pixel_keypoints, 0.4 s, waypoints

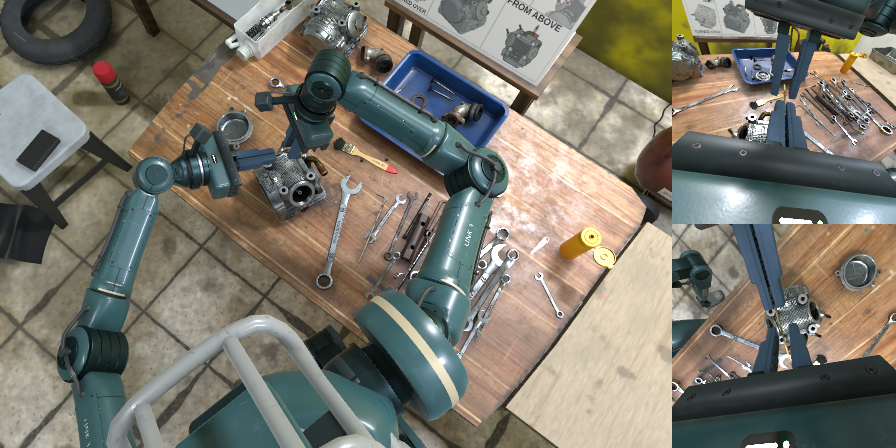R -83 -143 973, -34 41 85, -37 -89 28, 15. L -126 -125 965, 86 -22 46, 37 89 -28, 1. Base. Camera 1098, 2 -31 -95

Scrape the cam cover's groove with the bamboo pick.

R492329530458399503452375503 L369414500433403501430393499 B500500500
